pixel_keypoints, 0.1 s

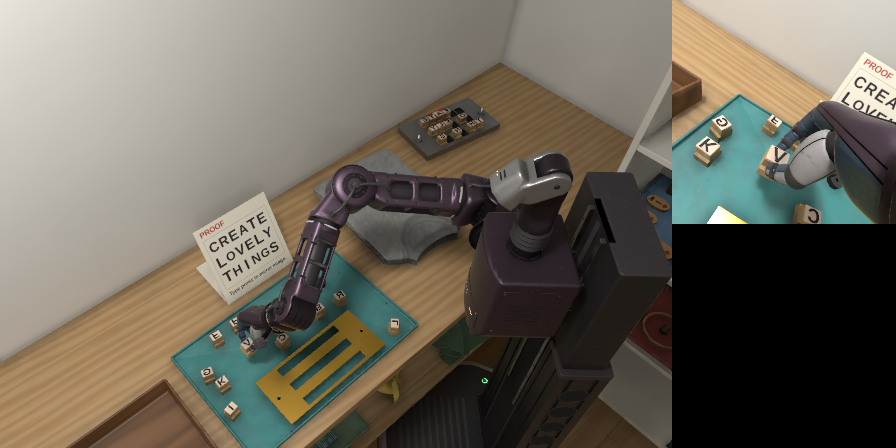R -189 253 1296, -20 77 61, -71 -54 45, 7, tips 13 24 105, 13 50 106, 6 38 54, -8 35 49, -18 34 45. Base. Camera 1246, 1 -65 -76

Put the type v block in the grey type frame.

R420589507416652508410644506t501509498i501492498m500500500r500500500l500500500 B500500500
